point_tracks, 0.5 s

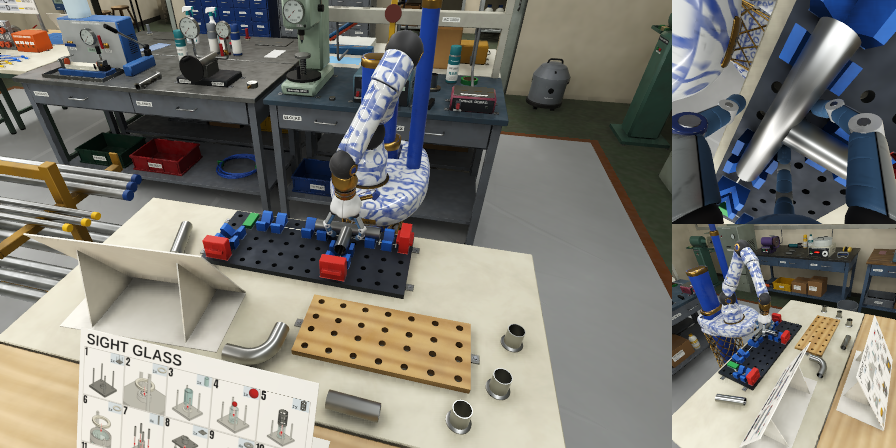R 35 16 1250, 6 67 74, -25 72 -64, 79, tips 0 -56 147, 37 21 147, -37 22 147. Base. Camera 818, -1 -80 -60
0: (344.8, 200.1, 1.161)
1: (350.1, 216.7, 1.281)
2: (342.6, 240.5, 1.218)
3: (0.000, -0.056, 0.147)
4: (0.037, 0.021, 0.147)
5: (-0.037, 0.022, 0.147)
base: (0.000, 0.000, 0.000)

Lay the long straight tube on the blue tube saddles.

0: (323.2, 182.0, 1.123)
1: (331.8, 202.2, 1.241)
2: (319.0, 224.6, 1.178)
4: (0.038, 0.022, 0.147)
